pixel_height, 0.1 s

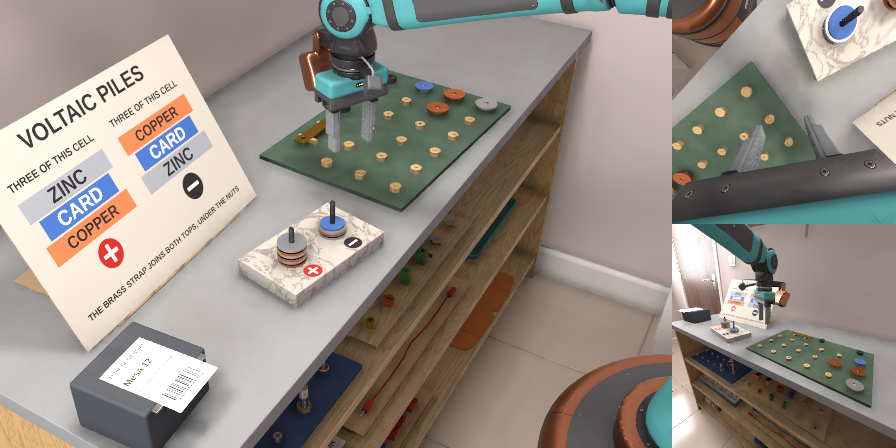R 30 667 1151, 0 100 -1, -83 -1 -55, 55. Camera 775, 0 59 81, 100 -1 0

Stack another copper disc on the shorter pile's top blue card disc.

R367115107501500500500
